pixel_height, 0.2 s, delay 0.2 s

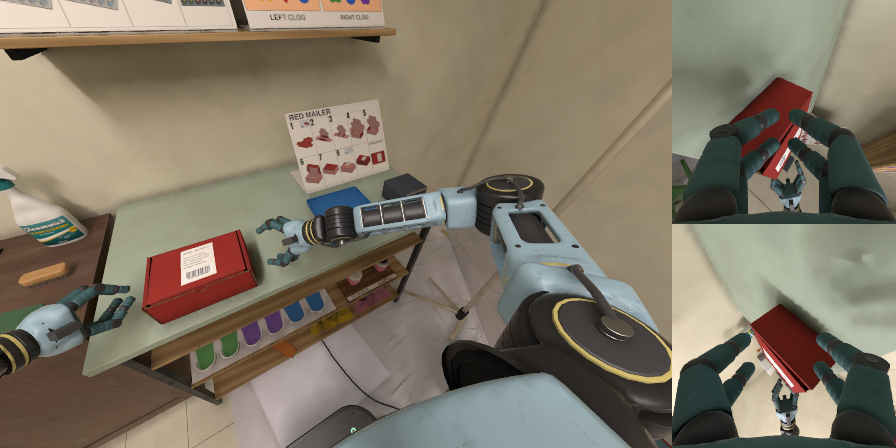R -166 458 392, -82 53 20, 33 73 -60, 68, tips 19 -42 131, 19 42 131, -19 42 131, -19 -42 131. L -463 457 237, 18 48 86, -23 -83 51, 9, tips 19 12 131, 19 -13 131, -19 -13 131, -19 12 131. Base. Head -29 45. Camera 549, 1 70 72, 100 -2 0

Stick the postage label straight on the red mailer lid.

R287227157500527463501t500500500i500502500m500501500r500499500 L127284131440482503499t500500500i500501500m500501500r500499500 B500500500 E501500
